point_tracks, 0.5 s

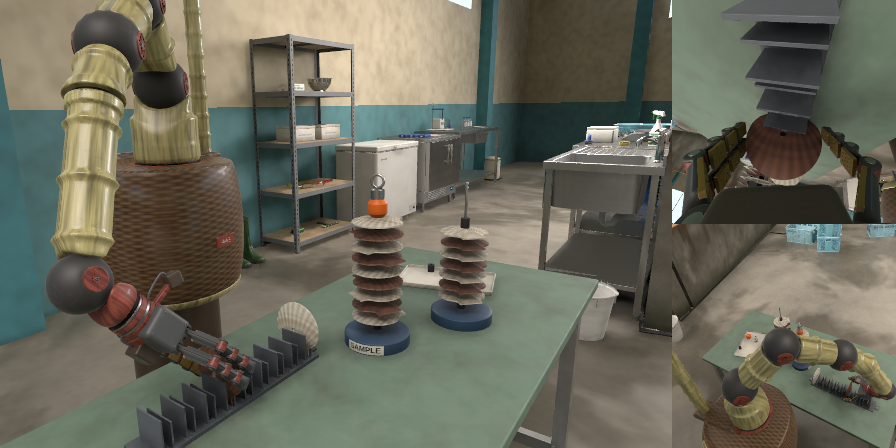R -192 249 812, 55 61 57, -78 12 62, 113. Base. Camera 490, -2 -97 -24
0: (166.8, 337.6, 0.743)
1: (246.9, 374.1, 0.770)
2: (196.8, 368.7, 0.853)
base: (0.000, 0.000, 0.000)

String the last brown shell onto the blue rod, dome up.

0: (167.2, 337.7, 0.743)
1: (243.3, 373.8, 0.776)
2: (200.4, 369.2, 0.847)
